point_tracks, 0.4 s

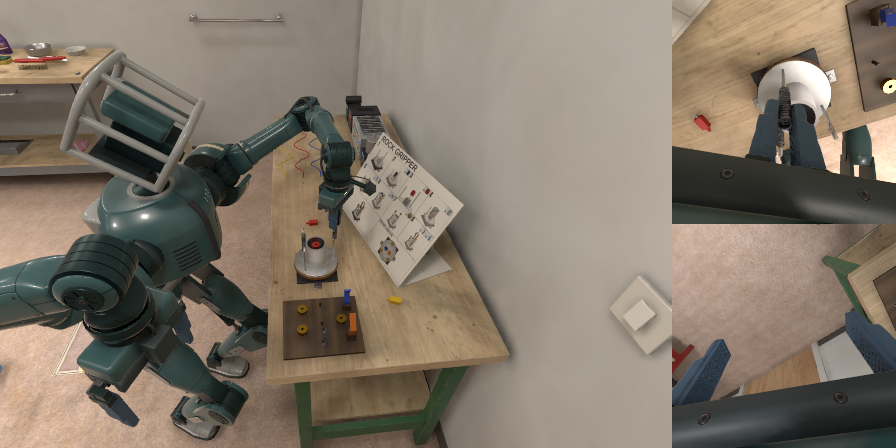R -244 205 495, -3 75 66, 29 -62 73, 110. L -3 -4 980, -5 76 65, -47 56 -68, 12. Base. Camera 820, 3 -75 -66
0: (127.3, 322.3, 0.416)
1: (124.2, 420.3, 0.448)
2: (185.7, 332.2, 0.543)
10: (336.1, 185.1, 0.902)
11: (331.0, 224.8, 0.969)
12: (336.6, 218.3, 0.991)
base: (0.000, 0.000, 0.000)

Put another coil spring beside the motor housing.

0: (127.2, 322.5, 0.416)
1: (124.1, 420.5, 0.448)
2: (185.6, 332.3, 0.543)
10: (335.9, 187.4, 0.907)
11: (331.3, 226.3, 0.975)
12: (336.1, 220.7, 0.994)
